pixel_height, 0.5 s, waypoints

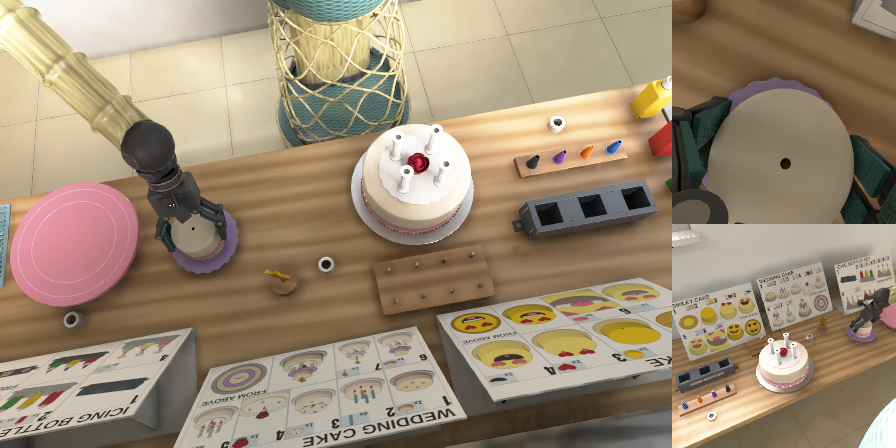R -337 856 282, 9 91 -39, -97 0 -22, 96. Base. Camera 915, -5 94 33, 100 6 0

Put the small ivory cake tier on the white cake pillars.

R242197174500482500490 B500500500
